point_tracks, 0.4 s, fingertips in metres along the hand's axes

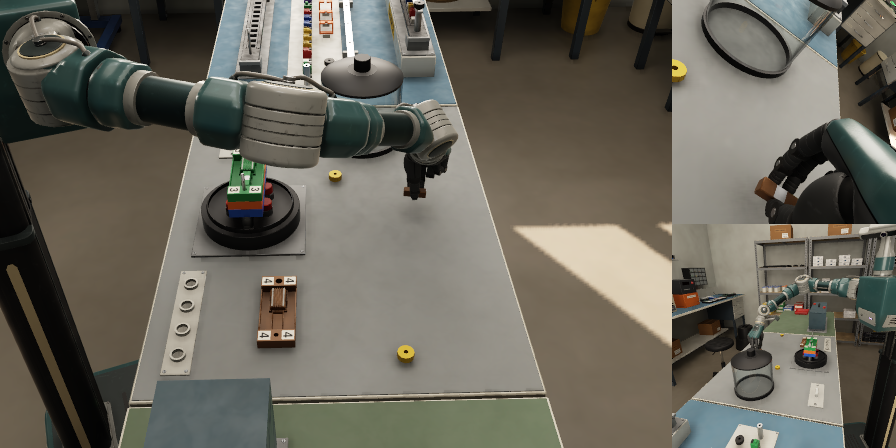R 145 -64 1279, 1 76 65, 15 -64 75, 9, tips 15 36 124, 23 60 125, 6 60 125, -10 40 61, -21 39 56. Base. Camera 832, 0 -76 -65
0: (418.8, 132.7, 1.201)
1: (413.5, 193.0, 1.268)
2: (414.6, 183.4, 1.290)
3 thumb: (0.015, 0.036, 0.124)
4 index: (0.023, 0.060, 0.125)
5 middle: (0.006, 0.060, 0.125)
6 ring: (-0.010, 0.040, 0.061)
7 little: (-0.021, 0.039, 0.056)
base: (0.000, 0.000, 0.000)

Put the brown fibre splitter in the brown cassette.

0: (380.3, 158.4, 1.137)
1: (380.0, 218.6, 1.207)
2: (375.5, 211.7, 1.221)
3 thumb: (0.016, 0.050, 0.119)
4 index: (0.022, 0.052, 0.123)
5 middle: (0.006, 0.053, 0.122)
6 ring: (-0.010, 0.041, 0.058)
7 little: (-0.021, 0.040, 0.053)
